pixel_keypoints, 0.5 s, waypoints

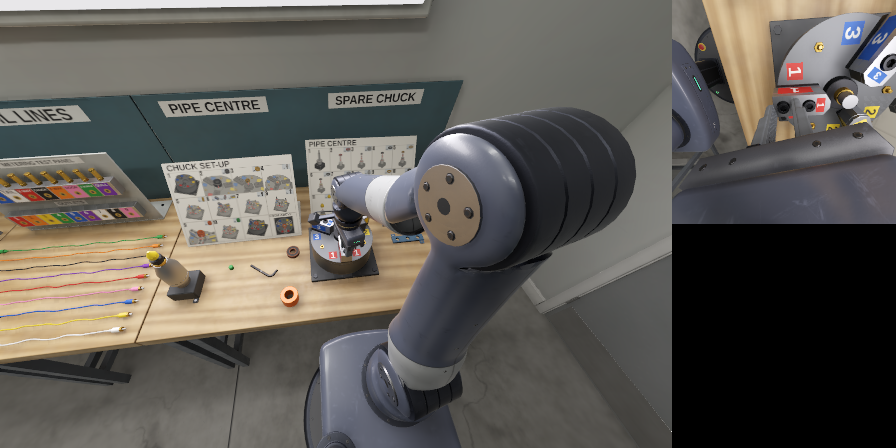R 31 71 654, 0 64 76, -35 -72 60, 24. Base. Head -5 50. Camera 699, 0 -64 -77

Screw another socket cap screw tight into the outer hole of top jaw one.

R511495501512537516507532485 B500500500
